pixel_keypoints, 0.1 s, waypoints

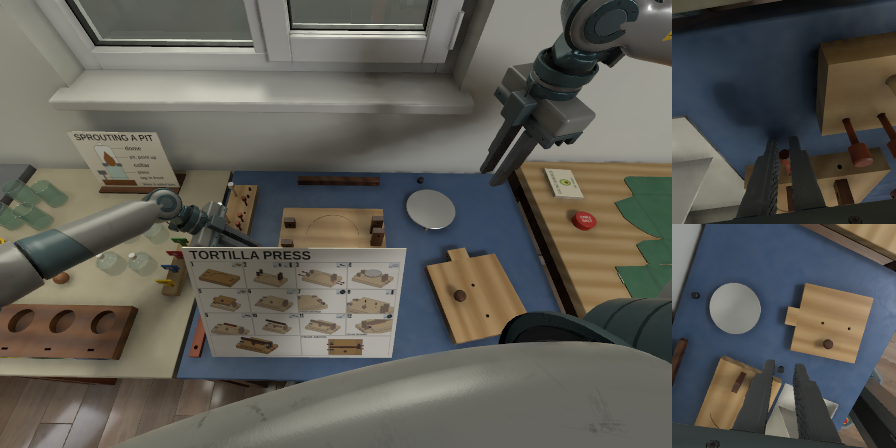R 289 -94 526, 0 54 84, 25 82 -52, 23. L -228 71 810, 64 43 64, 2 -84 54, 13. Base. Head -14 57. Camera 740, 0 -54 -84

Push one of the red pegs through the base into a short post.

R692339499649410499662435499 L385510499423531496422540504 B500500501 E502500
